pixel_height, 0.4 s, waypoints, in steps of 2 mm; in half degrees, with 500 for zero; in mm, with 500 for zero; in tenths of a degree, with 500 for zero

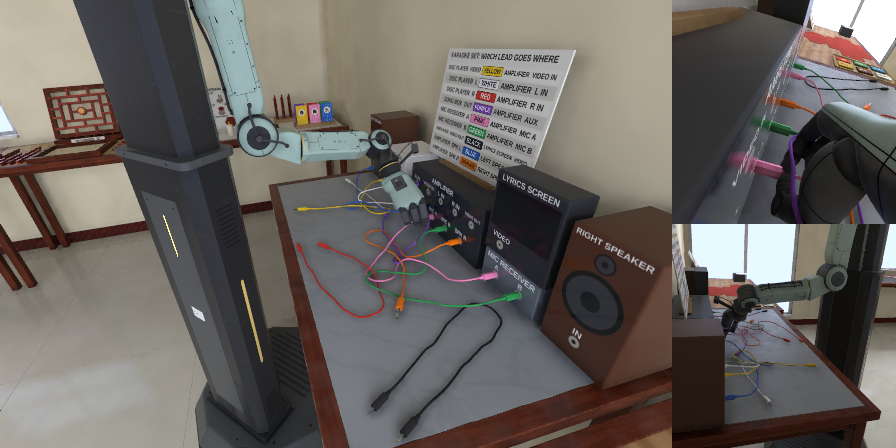R 218 483 848, 35 94 5, 14 0 -99, 0, tips 21 46 128, 25 64 130, 8 54 76, -13 51 68. Base. Camera 1310, -3 49 87, 100 6 0

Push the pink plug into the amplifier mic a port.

R421222414500500500510t502490501i498514500m500499510r500498512 B500500500
